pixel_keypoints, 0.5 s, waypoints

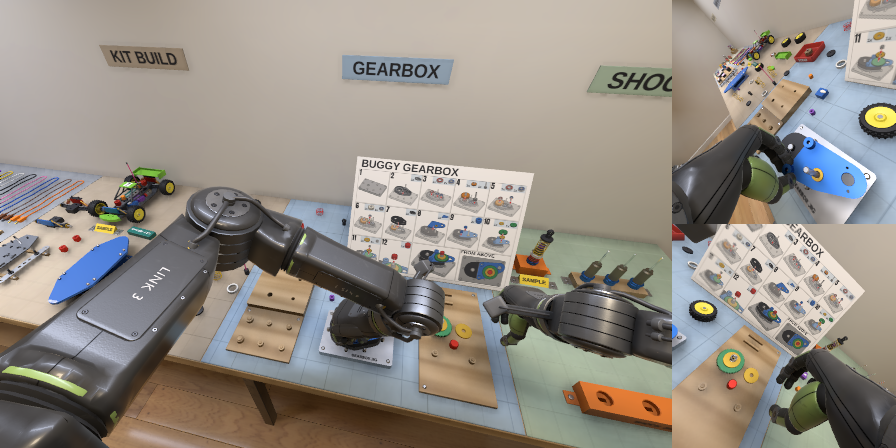R 317 198 552, 1 77 64, 21 -63 75, 30, tips 15 25 124, 24 69 126, 6 69 125, -10 40 66, -21 39 59. L 40 228 595, 2 77 64, 87 31 -39, 8, tips 16 -35 124, 24 -59 124, 5 -57 123, -10 -40 61, -21 -39 55. Base. Camera 624, 0 -76 -65

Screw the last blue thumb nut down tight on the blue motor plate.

R692595500668674496663635504t500500500i500500500m500500500r500500500l500500500 L519611499521669498515658501t499480492i498510497m500506498r500500497l500499497
